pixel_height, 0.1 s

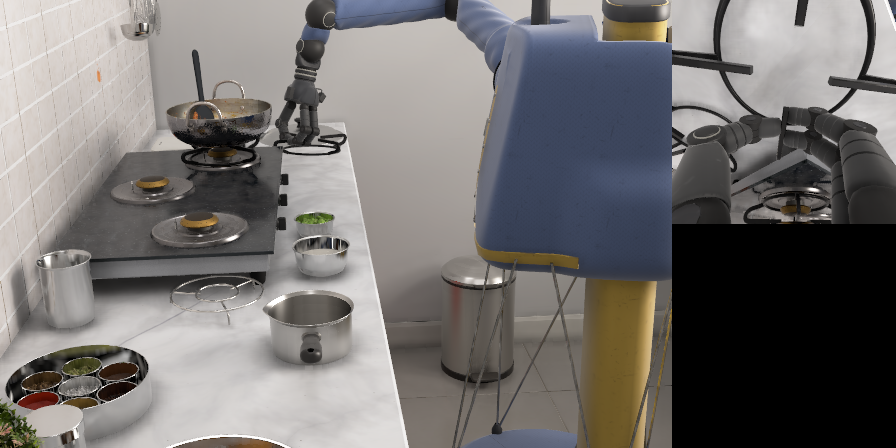R -139 591 2423, -22 95 -20, 67 0 -74, 0, tips 0 -13 158, 15 9 160, -15 9 159. Base. Camera 658, -1 32 95, 100 4 0

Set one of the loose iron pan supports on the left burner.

R292142072500500499500t500513492i500488492m500488494 B500500500
